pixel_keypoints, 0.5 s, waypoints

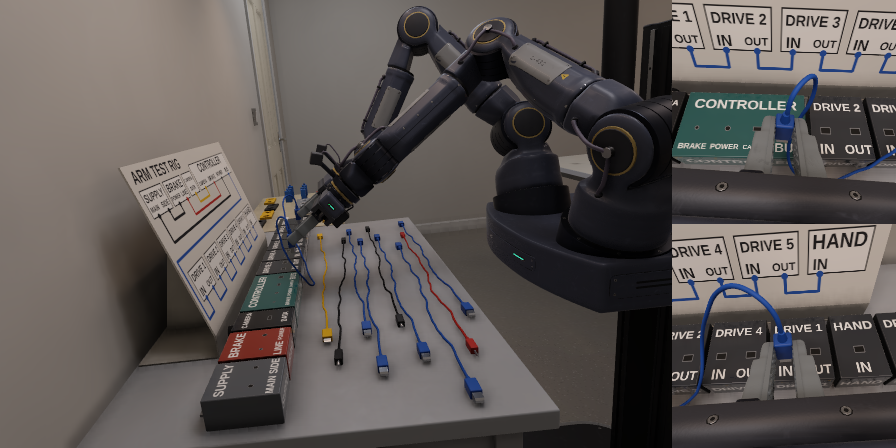R -86 -33 1130, -74 65 14, -4 -26 96, 15. L -85 26 895, -73 67 17, 2 -22 98, 15. Base. Camera 371, -10 -96 -25

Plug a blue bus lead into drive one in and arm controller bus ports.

R491460507456505514457502501 L488491523447543513446548529 B500500500
